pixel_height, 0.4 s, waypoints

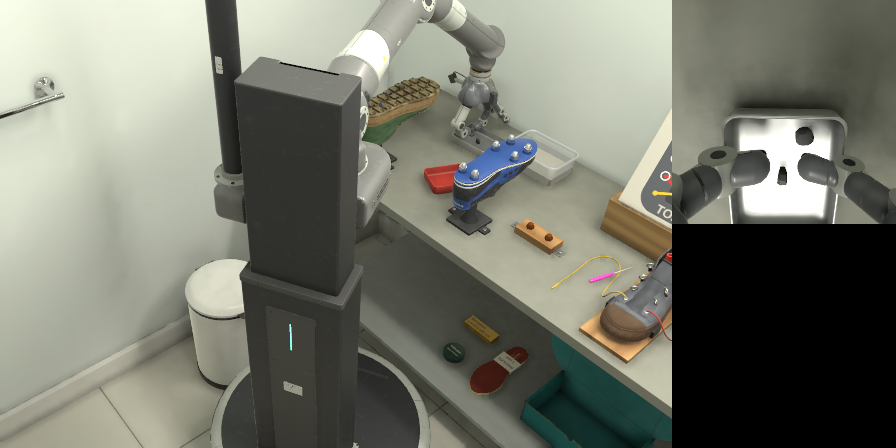R 410 1145 1798, 0 100 0, 76 0 65, 20, tips 0 -23 158, 30 124 157, 0 21 160, -30 119 162. Base. Camera 1176, 1 64 77, 100 -1 0

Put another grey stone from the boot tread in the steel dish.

R460094167500511500500t500500500i500500499m500501500r500505495 B500500500
